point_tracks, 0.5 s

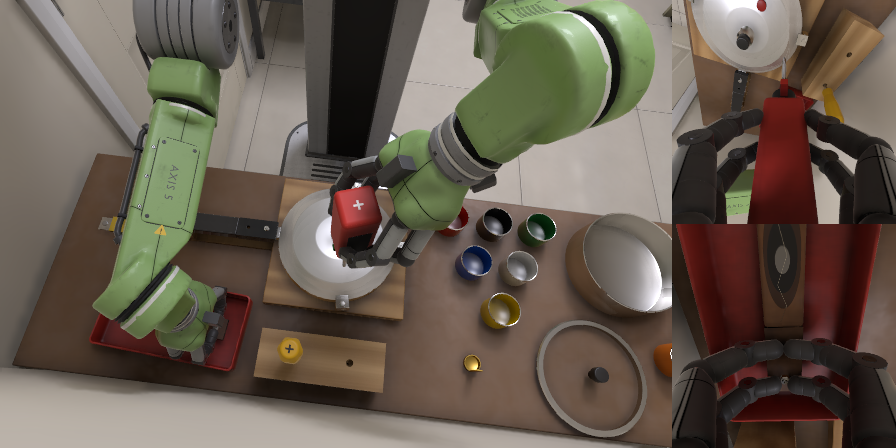R -213 167 650, -5 38 92, 19 -90 38, 0, tips 18 -8 131, 18 8 131, -18 10 131, -18 -10 131. L 23 6 454, -52 43 74, 23 90 -36, 35, tips 19 25 146, 18 -26 146, -18 -26 146, -18 25 146. Base. Camera 695, 4 -38 -93
0: (182.1, 312.2, 0.539)
1: (202.9, 331.1, 0.646)
2: (206.7, 318.8, 0.654)
3: (0.018, -0.008, 0.131)
4: (0.018, 0.008, 0.131)
5: (-0.018, 0.010, 0.131)
6: (-0.018, -0.010, 0.131)
10: (428.1, 174.4, 0.365)
11: (361.0, 251.1, 0.444)
12: (349.2, 207.0, 0.464)
13: (0.019, 0.025, 0.146)
14: (0.018, -0.026, 0.146)
15: (-0.018, -0.026, 0.146)
16: (-0.018, 0.025, 0.146)
base: (0.000, 0.000, 0.000)

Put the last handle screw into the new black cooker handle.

0: (180.7, 311.0, 0.533)
1: (201.9, 330.0, 0.640)
2: (205.7, 317.6, 0.648)
3: (0.018, -0.005, 0.129)
4: (0.018, 0.002, 0.128)
5: (-0.018, 0.004, 0.127)
6: (-0.018, -0.004, 0.127)
10: (428.3, 174.3, 0.364)
11: (359.5, 245.1, 0.445)
12: (350.7, 212.7, 0.460)
13: (0.019, 0.000, 0.136)
14: (0.017, 0.011, 0.129)
15: (-0.019, 0.011, 0.129)
16: (-0.019, -0.011, 0.130)
